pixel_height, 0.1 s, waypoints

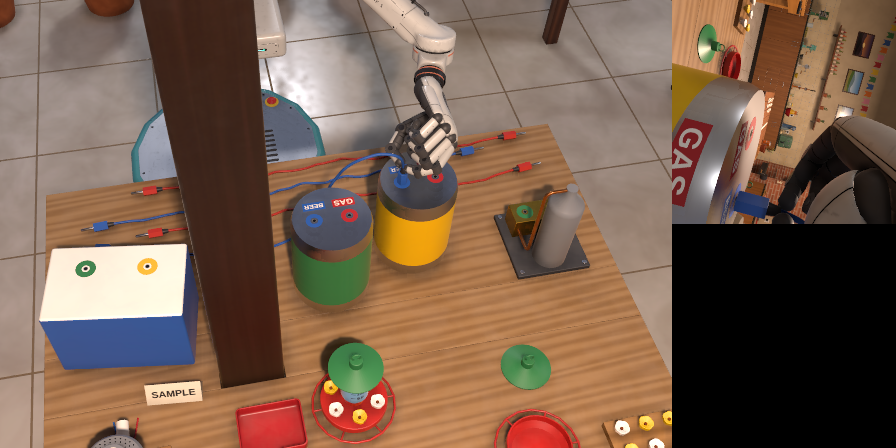R 143 1277 1113, -67 38 -64, 65 -12 -75, 0, tips 24 51 153, 27 77 155, 9 61 104, -14 57 93, -30 56 83. Base. Camera 1563, 1 79 61, 100 -1 0

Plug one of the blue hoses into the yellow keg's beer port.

R398175267500500500500t502518492i503483491m500500497r500500497l500500497 B500500499
